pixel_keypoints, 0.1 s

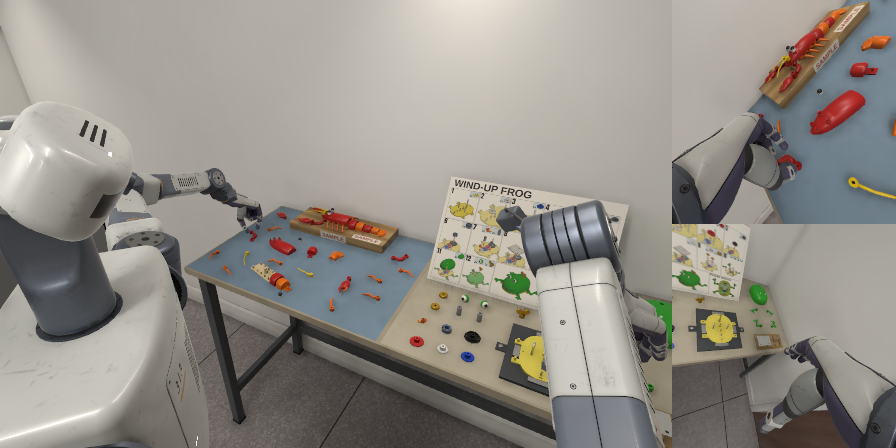R 327 165 503, 3 88 48, 96 -17 24, 96, tips 15 -12 123, 21 106 124, 4 106 125, -13 107 122, -28 104 102. L -287 13 1328, 6 89 45, -76 33 -56, 13, tips 15 -27 124, 15 -66 125, 7 -43 74, -11 -40 66, -21 -39 59. Base. Camera 685, -3 -88 -48

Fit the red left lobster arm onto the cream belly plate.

R777576500 L408452527409501525419496530t500500501i500500500m500500499r500500500l500500500 B500500500
